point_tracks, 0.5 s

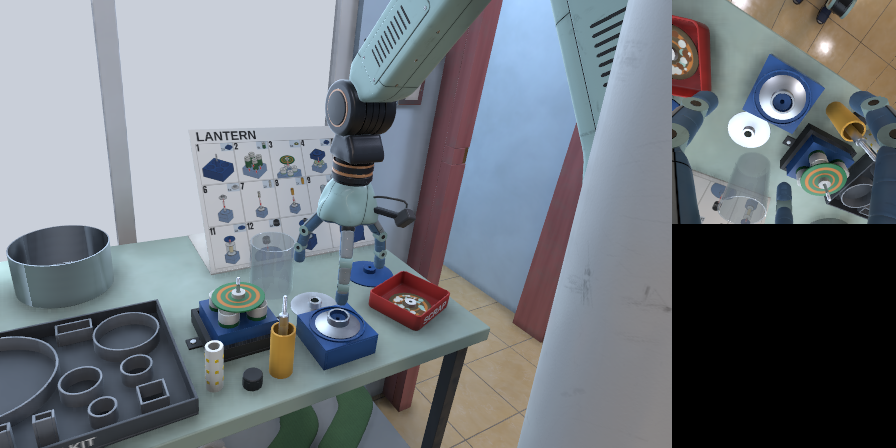R 7 71 713, -10 91 40, -85 13 -51, 134, tips 0 -75 147, 65 37 147, -65 38 147. Camera 503, 10 -91 -41
0: (348.2, 197.3, 0.665)
1: (378.9, 259.9, 0.752)
2: (295.7, 277.5, 0.674)
3: (0.000, -0.075, 0.147)
4: (0.065, 0.037, 0.147)
5: (-0.065, 0.038, 0.147)

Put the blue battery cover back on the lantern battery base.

0: (348.3, 232.5, 0.688)
1: (378.2, 289.4, 0.775)
2: (297.4, 309.3, 0.698)
3: (0.000, -0.075, 0.146)
4: (0.065, 0.038, 0.147)
